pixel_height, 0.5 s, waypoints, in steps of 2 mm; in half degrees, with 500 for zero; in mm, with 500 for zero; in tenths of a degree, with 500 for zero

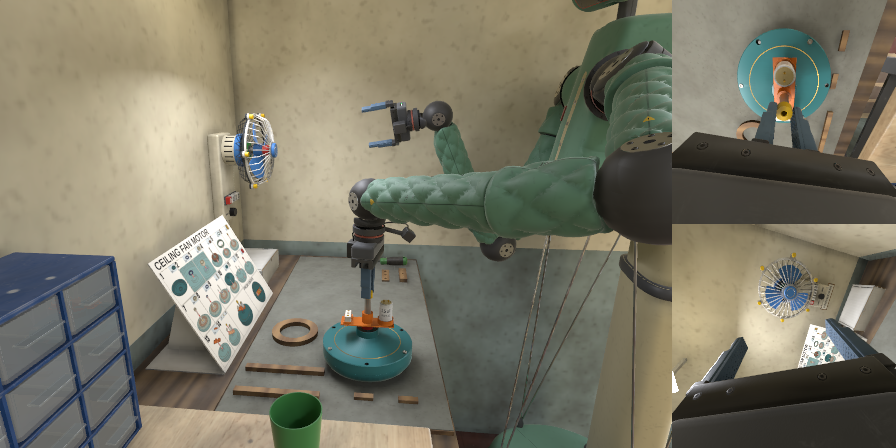R 103 56 1300, -97 17 19, 23 90 37, 110. L 70 390 835, 0 100 0, -31 0 -95, 21. Base. Camera 1403, 0 27 96, 100 0 0

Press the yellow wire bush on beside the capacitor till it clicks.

L367293501499499500479 B500501500
